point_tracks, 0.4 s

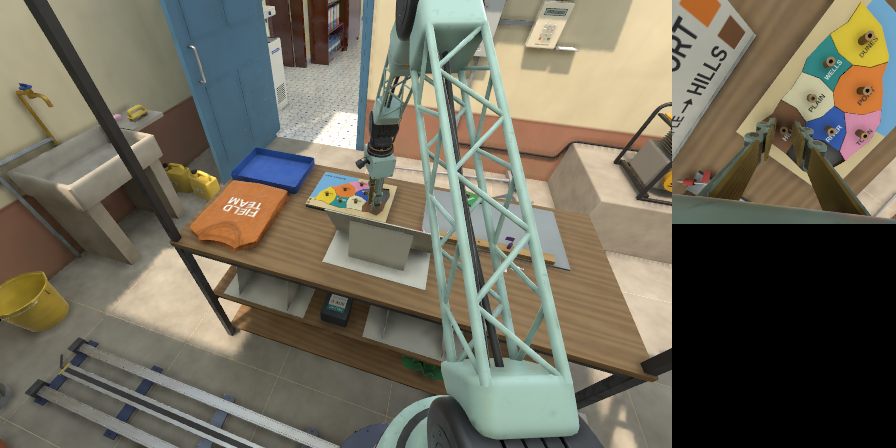R 154 -88 1180, 0 70 71, -19 -70 69, 32. Base. Camera 826, 0 -70 -71
0: (375.5, 177.6, 1.095)
1: (374.5, 205.7, 1.162)
2: (370.9, 197.5, 1.198)
base: (0.000, 0.000, 0.000)

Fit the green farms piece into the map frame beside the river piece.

0: (376.5, 173.9, 1.083)
1: (375.4, 202.4, 1.151)
2: (371.7, 194.2, 1.187)
